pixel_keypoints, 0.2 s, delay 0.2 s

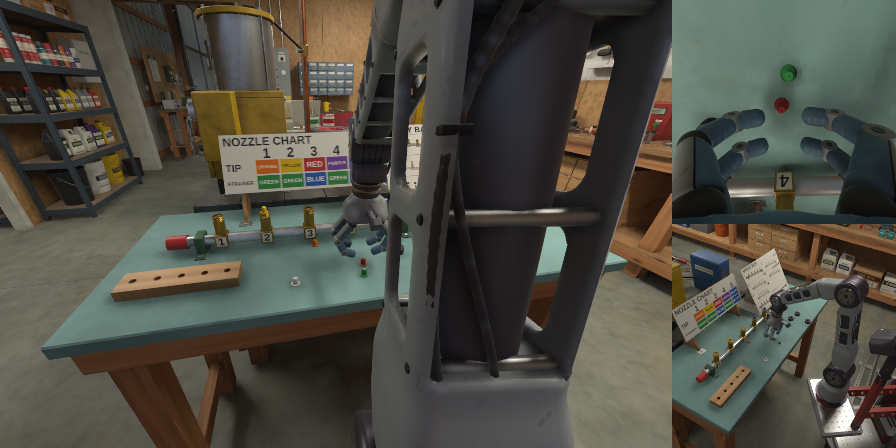R 58 62 609, -2 84 54, -98 9 -17, 36, tips 18 -26 130, 18 26 131, -18 26 131, -18 -26 131. Base. Head -47 27. Camera 366, 0 -89 -46

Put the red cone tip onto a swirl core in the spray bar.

R527483521532546517514549521t500505501i500494500m500494500r500506500 B500500500
